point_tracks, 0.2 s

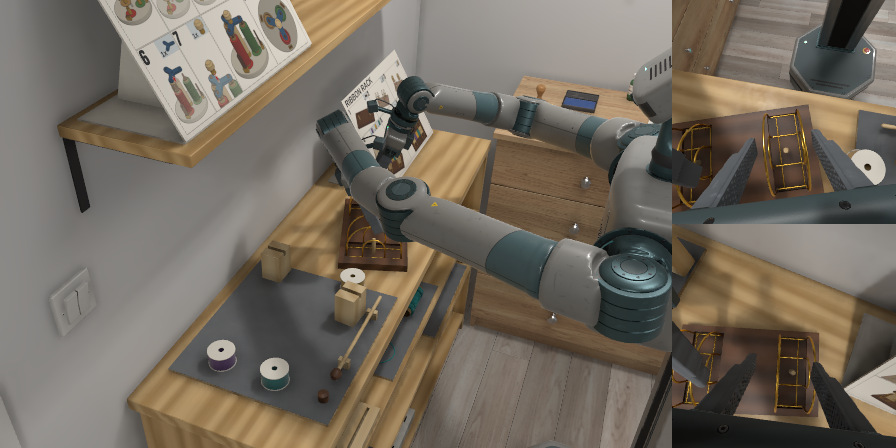R 97 -117 1810, -35 74 58, 16 -56 81, 76. L 102 -14 1691, 40 77 49, -7 56 -83, 76. Base. Camera 1894, 0 -82 -57
0: (391.0, 140.7, 1.740)
1: (370.5, 187.6, 1.771)
2: (374.6, 168.7, 1.849)
10: (357.7, 177.6, 1.633)
11: (376.4, 228.6, 1.652)
12: (377.3, 206.7, 1.731)
base: (0.000, 0.000, 0.000)

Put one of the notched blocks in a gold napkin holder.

0: (390.9, 140.7, 1.740)
1: (370.4, 187.6, 1.770)
2: (374.6, 168.7, 1.848)
10: (356.3, 171.8, 1.623)
11: (375.3, 223.1, 1.642)
12: (376.2, 201.3, 1.721)
